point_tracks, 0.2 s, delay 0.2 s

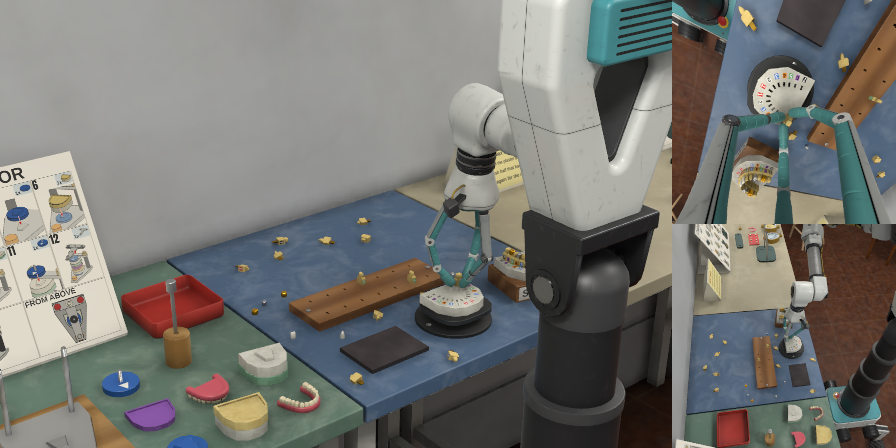R 202 90 1743, -4 87 49, -51 -45 74, 10, tips 0 -4 199, 14 7 199, -13 7 199. Base. Camera 869, -1 -91 -42
0: (468.3, 213.9, 1.683)
1: (466.1, 283.6, 1.731)
2: (454.8, 274.4, 1.754)
3: (0.000, -0.004, 0.199)
4: (0.014, 0.007, 0.199)
5: (-0.013, 0.007, 0.199)
base: (0.000, 0.000, 0.000)

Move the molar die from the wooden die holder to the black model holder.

0: (468.2, 214.0, 1.683)
1: (470.0, 286.9, 1.724)
2: (451.1, 271.5, 1.761)
3: (0.000, -0.020, 0.199)
4: (0.021, 0.012, 0.199)
5: (-0.019, 0.011, 0.199)
